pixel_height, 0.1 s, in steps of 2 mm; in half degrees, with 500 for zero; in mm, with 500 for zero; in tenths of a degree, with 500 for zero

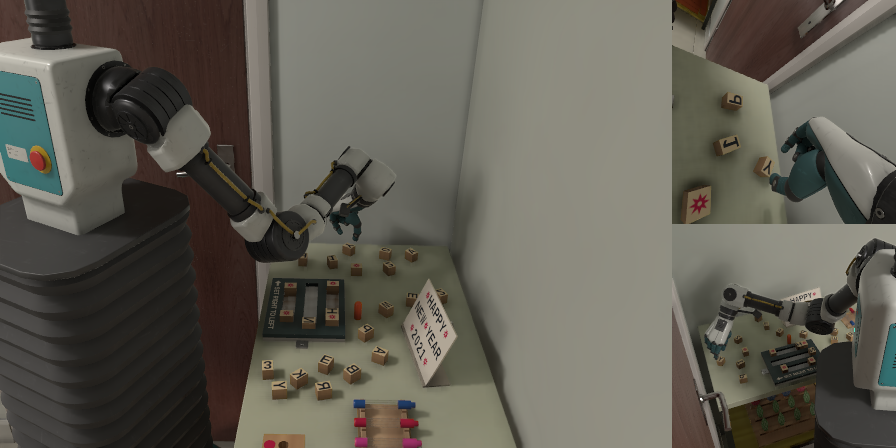R 46 702 1297, 16 97 20, -77 -1 64, 21, tips 15 22 124, 15 72 125, 6 43 74, -10 40 66, -22 39 59. Base. Camera 1583, 1 46 89, 100 -2 0

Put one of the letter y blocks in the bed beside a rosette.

R347233440500500499501t500500500i500500500m500500500r500500500l500500500 B500500500
